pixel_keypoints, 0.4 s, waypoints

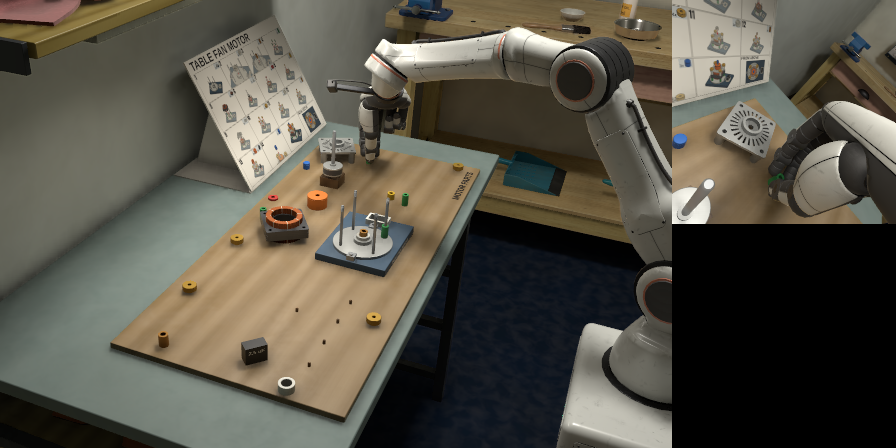R 77 -163 1703, -4 84 55, 2 -55 84, 2, tips 22 55 177, 34 79 178, 9 78 178, -14 58 82, -31 59 74. Base. Camera 766, 4 -86 -50

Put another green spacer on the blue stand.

R534309464531388467530383464t500508498i500498500m500496498r500502498l500500499 B500500500
